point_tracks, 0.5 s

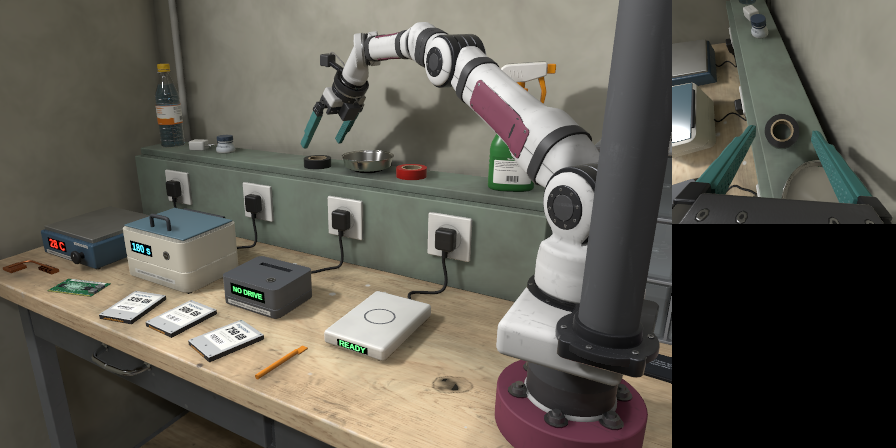R -28 -184 1209, -35 57 74, 82 -20 54, 80. Camera 470, -3 -94 -33
0: (342.3, 97.8, 1.121)
1: (302.8, 141.4, 1.182)
2: (340.8, 136.1, 1.236)

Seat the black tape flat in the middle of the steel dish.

0: (338.8, 105.5, 1.131)
1: (299.7, 148.2, 1.192)
2: (337.0, 141.9, 1.248)
